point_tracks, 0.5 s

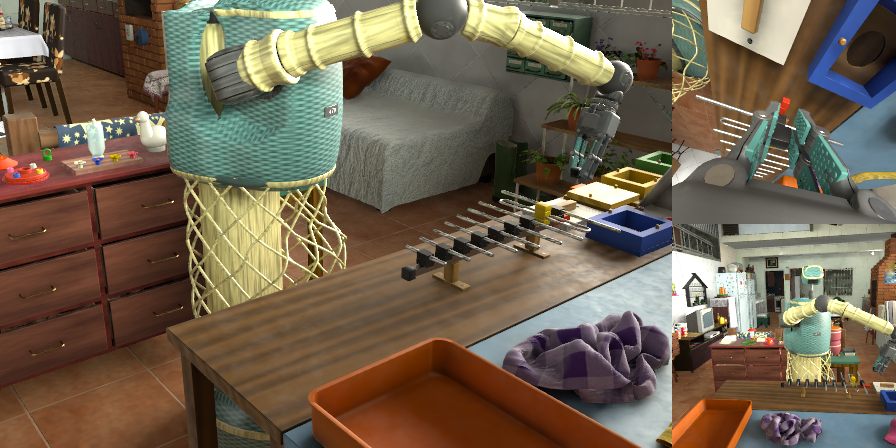R 597 -132 1785, -32 95 6, 67 27 -69, 22. Base. Camera 706, 0 -93 -37
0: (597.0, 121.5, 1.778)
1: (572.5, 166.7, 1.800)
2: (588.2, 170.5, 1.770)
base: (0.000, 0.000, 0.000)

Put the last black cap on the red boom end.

0: (595.4, 132.7, 1.792)
1: (573.4, 177.9, 1.809)
2: (584.2, 180.7, 1.789)
